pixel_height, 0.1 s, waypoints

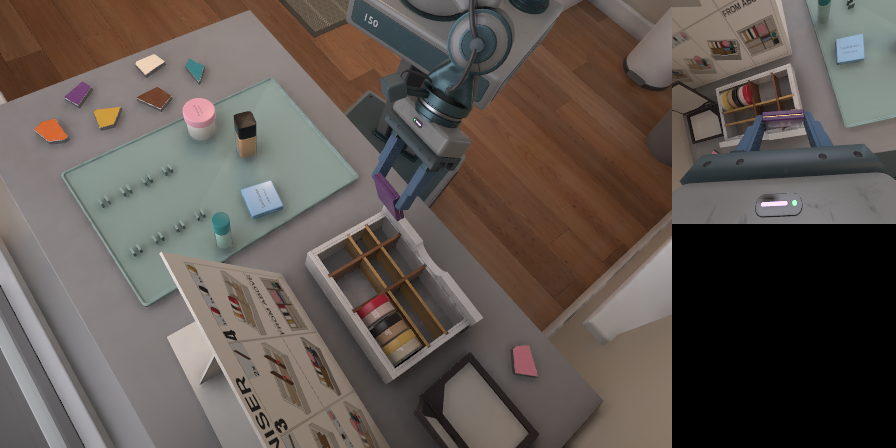R 162 563 357, -27 88 -39, -44 24 87, 55. Camera 721, 13 88 46, 99 -14 0

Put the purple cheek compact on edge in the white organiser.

R395219142504493526490
